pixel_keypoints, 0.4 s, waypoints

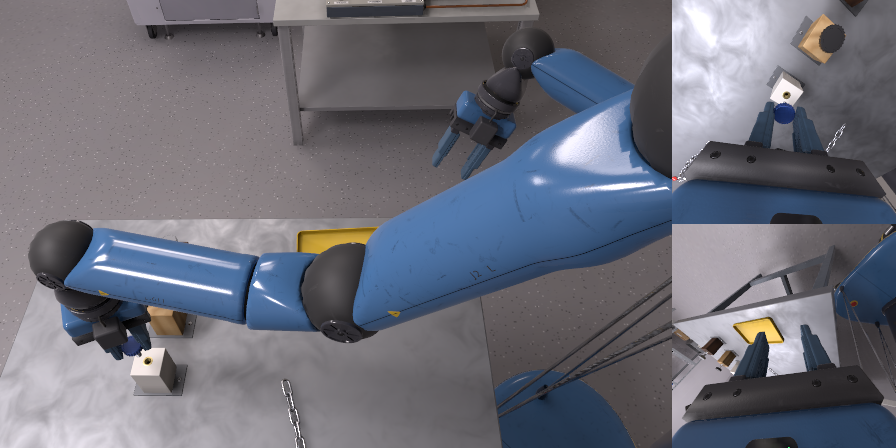R 202 -105 1024, -39 68 62, 91 38 15, 46. L -290 168 831, 4 60 80, 93 -31 19, 29. Base. Camera 896, -4 -60 -80

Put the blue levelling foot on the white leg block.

R652328499 L273622527316674523287690524 B500500499
